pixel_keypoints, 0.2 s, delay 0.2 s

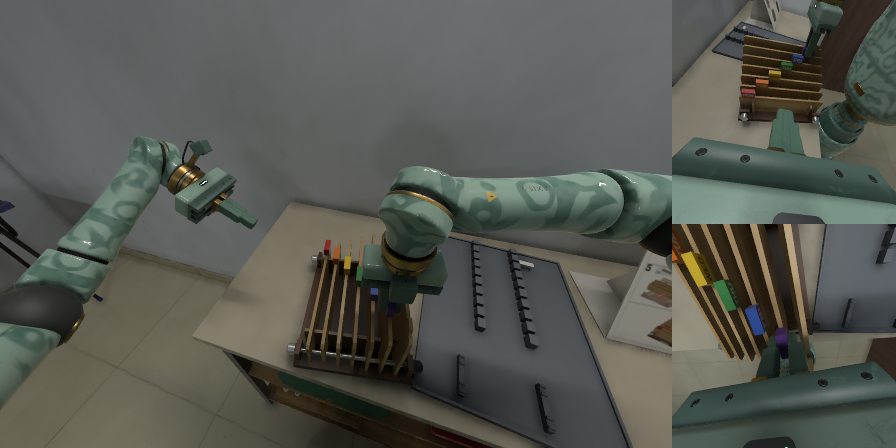R 94 136 401, 0 75 67, 99 9 -10, 12. L -174 -6 472, 82 55 13, -31 63 -71, 0. Base. Head 0 42. Camera 1321, 0 -74 -67

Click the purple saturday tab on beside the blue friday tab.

R565558525547621519559623522 L361444500 B500500500 E500501
